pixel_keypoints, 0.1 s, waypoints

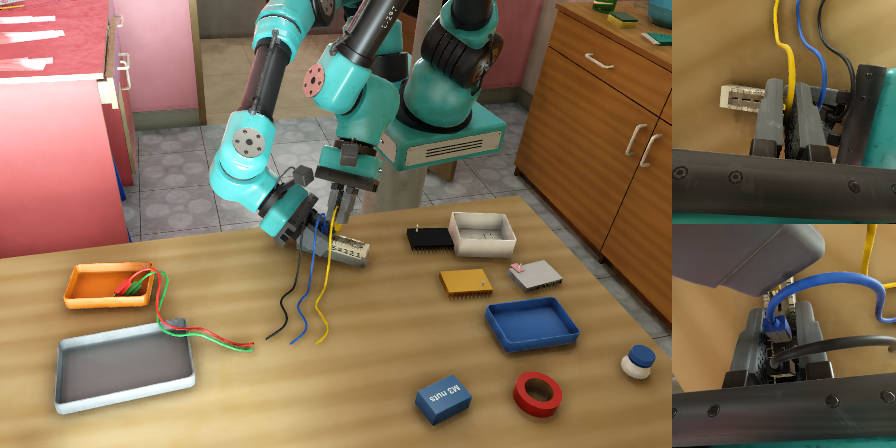R -19 27 975, 79 61 7, -36 55 -76, 20. L 4 -14 928, -25 97 8, -93 -26 24, 7. Camera 639, 6 -80 -60

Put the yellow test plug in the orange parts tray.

R433462503490521495486530511 L521375498497480496508484498
